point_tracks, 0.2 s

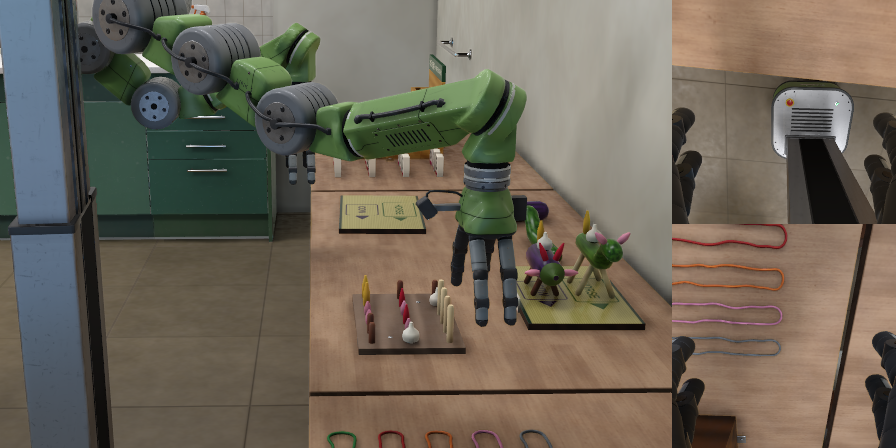R 195 94 1285, 0 96 28, -10 -28 96, 126, tips 18 -74 147, 18 74 147, -18 74 147, -18 -74 147. L -75 -112 1998, 1 96 28, 10 28 -96, 126, tips 18 74 147, 18 -74 147, -18 -74 147, -18 74 147. Base. Camera 646, 0 -96 -27
0: (484.7, 206.9, 1.251)
1: (495.0, 314.0, 1.215)
2: (468.5, 275.7, 1.354)
3: (0.018, -0.074, 0.147)
4: (0.018, 0.074, 0.147)
5: (-0.018, 0.074, 0.147)
6: (-0.018, -0.074, 0.147)
10: (298.1, 111.2, 1.964)
11: (301.3, 176.9, 1.928)
12: (296.9, 161.1, 2.068)
13: (0.018, 0.074, 0.147)
14: (0.018, -0.074, 0.147)
15: (-0.018, -0.074, 0.147)
16: (-0.018, 0.074, 0.147)
base: (0.000, 0.000, 0.000)

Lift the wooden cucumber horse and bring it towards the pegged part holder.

0: (486.7, 205.9, 1.254)
1: (496.9, 312.7, 1.218)
2: (470.2, 274.8, 1.358)
10: (299.6, 111.7, 1.968)
11: (302.6, 177.1, 1.932)
12: (298.2, 161.5, 2.071)
base: (0.033, 0.023, -0.053)
